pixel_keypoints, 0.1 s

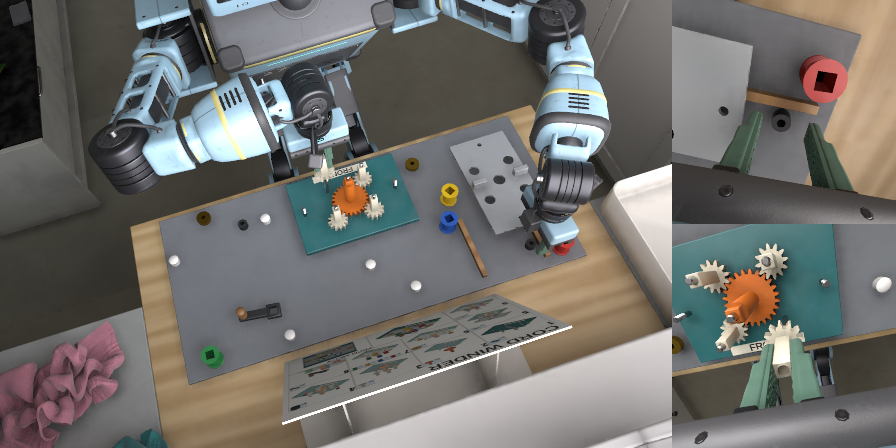R -27 -119 1109, 10 45 89, -95 30 -5, 14. L 384 27 1097, 8 45 89, 29 84 -46, 42. Base. Camera 1062, -8 -45 -89

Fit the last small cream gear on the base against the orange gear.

R477354504490407504480412504 L714474500
